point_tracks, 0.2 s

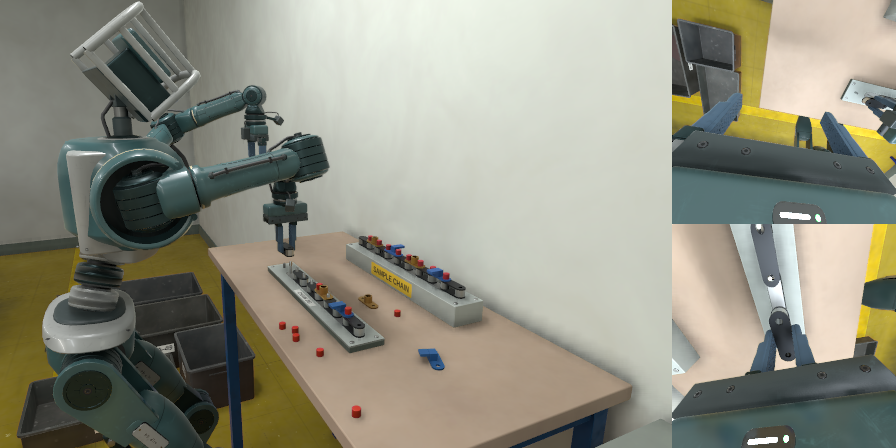R -136 63 1304, 0 97 24, -88 11 -45, 23. L -251 -193 1527, 0 97 24, 42 22 -88, 110. Base. Camera 1316, 0 -97 -25
0: (284.3, 202.7, 1.276)
1: (292.6, 244.9, 1.314)
2: (278.0, 247.0, 1.295)
10: (254.9, 124.1, 1.498)
11: (262.4, 164.7, 1.470)
12: (251.0, 160.2, 1.584)
base: (0.000, 0.000, 0.000)

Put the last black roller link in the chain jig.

0: (285.0, 203.9, 1.286)
1: (289.7, 246.2, 1.319)
2: (282.9, 247.2, 1.310)
10: (254.9, 124.0, 1.497)
11: (262.4, 164.7, 1.469)
12: (250.9, 160.2, 1.584)
